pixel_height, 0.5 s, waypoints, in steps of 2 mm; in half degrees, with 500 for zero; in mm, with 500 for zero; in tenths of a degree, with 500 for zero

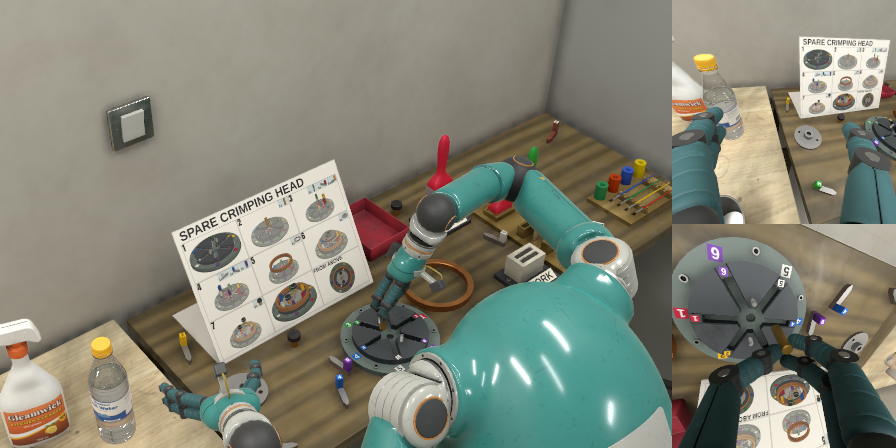R 116 1265 1319, -36 92 -11, -54 -30 -79, 0, tips 0 -10 145, 12 13 148, -12 2 144. L -178 1145 1022, -37 38 85, 91 -3 41, 126, tips 0 75 145, 12 -74 147, -12 -74 147. Base. Camera 2172, 1 63 78, 100 -2 0

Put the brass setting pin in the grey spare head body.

R391311438498502499499t500506498i500488495m500500500 L211380514500500500500 B500500500
